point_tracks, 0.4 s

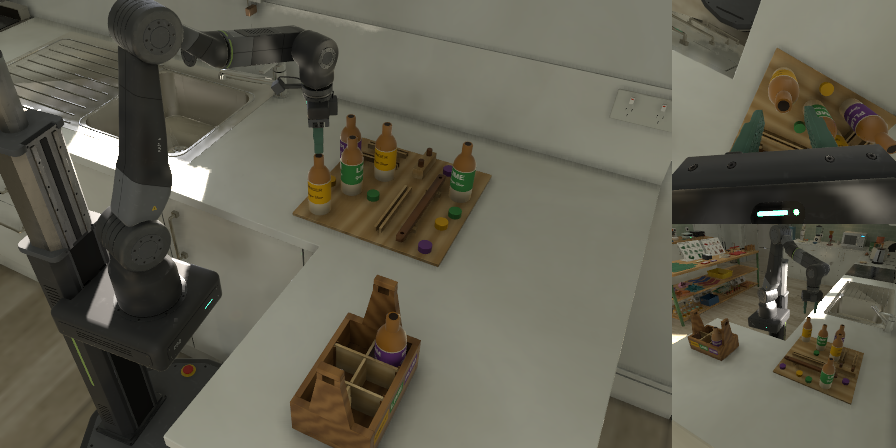R -42 -195 1459, 0 76 65, -8 -65 75, 48. Camera 1924, 0 -76 -65
0: (316.3, 95.1, 1.381)
1: (318.0, 148.5, 1.434)
2: (316.4, 132.6, 1.485)

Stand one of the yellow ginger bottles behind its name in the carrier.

0: (316.3, 98.7, 1.386)
1: (318.0, 151.8, 1.439)
2: (316.5, 135.9, 1.490)
